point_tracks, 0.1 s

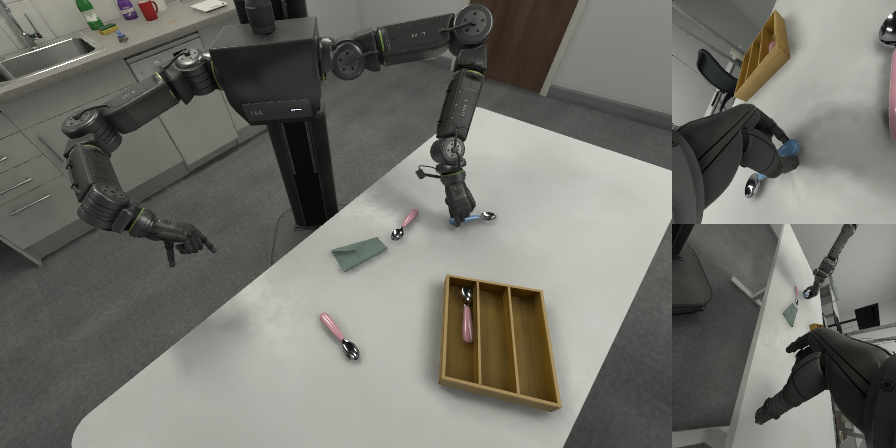R -335 75 727, 20 84 50, 94 -31 15, 59, tips 13 -9 104, 13 87 104, 5 37 63, -9 33 56, -18 32 50. L 340 -11 886, 26 60 76, -15 -75 65, 9, tips 13 -24 104, 14 -54 105, 5 -37 54, -8 -33 49, -18 -33 44. Camera 714, -10 -64 -76
0: (167.6, 211.1, 0.667)
1: (174.9, 260.7, 0.722)
2: (208.7, 249.7, 0.733)
3: (0.013, -0.009, 0.104)
4: (0.013, 0.087, 0.104)
5: (0.005, 0.037, 0.063)
6: (-0.009, 0.033, 0.056)
7: (-0.018, 0.032, 0.050)
10: (455.3, 190.7, 0.795)
11: (452.1, 215.4, 0.895)
12: (456.1, 223.0, 0.877)
13: (0.013, -0.024, 0.104)
14: (0.014, -0.054, 0.105)
15: (0.005, -0.037, 0.054)
16: (-0.008, -0.033, 0.049)
17: (-0.018, -0.033, 0.044)

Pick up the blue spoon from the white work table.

0: (167.6, 211.1, 0.667)
1: (178.5, 259.5, 0.723)
2: (205.2, 250.8, 0.732)
3: (0.013, 0.003, 0.105)
4: (0.013, 0.075, 0.105)
6: (-0.009, 0.033, 0.055)
7: (-0.017, 0.032, 0.050)
10: (457.4, 182.5, 0.774)
11: (454.6, 210.0, 0.871)
12: (457.4, 215.2, 0.858)
13: (0.015, -0.040, 0.099)
14: (0.016, -0.038, 0.100)
15: (0.005, -0.038, 0.053)
16: (-0.008, -0.034, 0.048)
17: (-0.018, -0.034, 0.043)
